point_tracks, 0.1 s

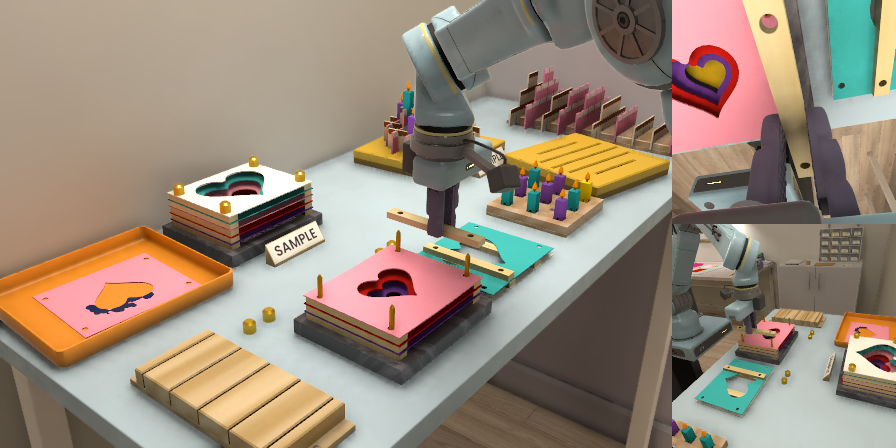R 118 0 839, 2 90 43, 66 -33 67, 14. Base. Camera 1264, -2 -91 -42
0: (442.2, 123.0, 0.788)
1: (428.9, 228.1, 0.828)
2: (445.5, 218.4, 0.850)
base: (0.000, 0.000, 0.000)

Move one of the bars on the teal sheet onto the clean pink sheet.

0: (440.7, 130.5, 0.790)
1: (428.7, 234.3, 0.831)
2: (442.7, 226.1, 0.850)
